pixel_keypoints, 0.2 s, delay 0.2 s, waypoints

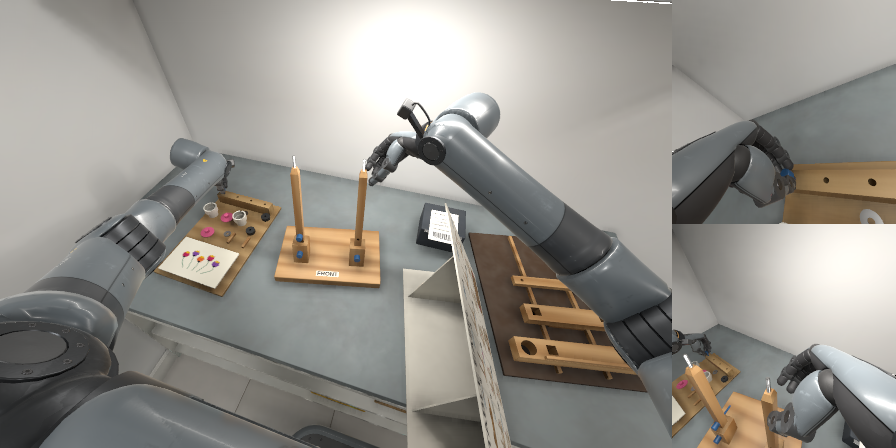R 82 -110 616, -58 61 53, 6 -62 78, 36, tips 17 21 123, 26 73 125, 6 73 124, -15 73 121. L -365 -118 917, 1 66 75, 23 73 -65, 6, tips 17 -35 123, 25 -58 124, 6 -57 125, -13 -40 59. Base. Head 17 49. Camera 684, 0 -66 -75

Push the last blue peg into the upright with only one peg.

R570373521531444524530427514t500499500i500499500m500500500r500499500 L371386474384438480384433474t502482494i499509497m500511495r500499498 B500500500 E500500
